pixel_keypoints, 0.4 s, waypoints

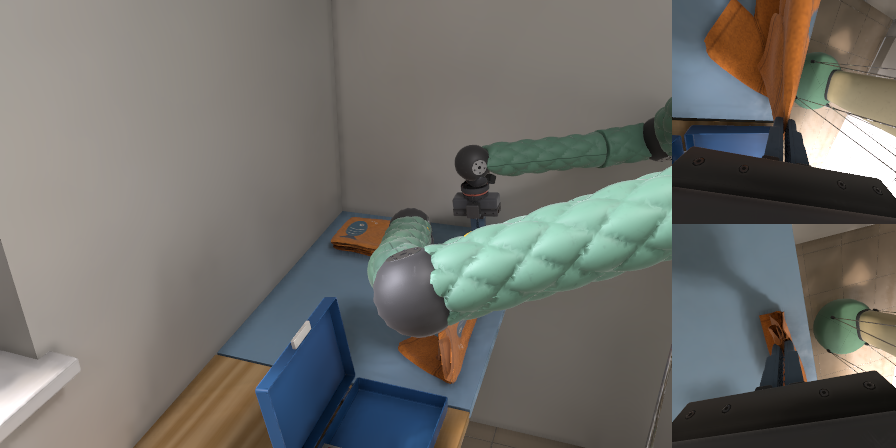R 370 37 1766, 17 90 40, 91 2 -42, 4. L 222 196 1463, 34 89 31, 85 -16 -50, 5. Base. Camera 1008, -5 -89 -45

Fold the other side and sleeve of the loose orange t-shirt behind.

R643450511640513512652513510 L591553514615624512601627514 B509525500
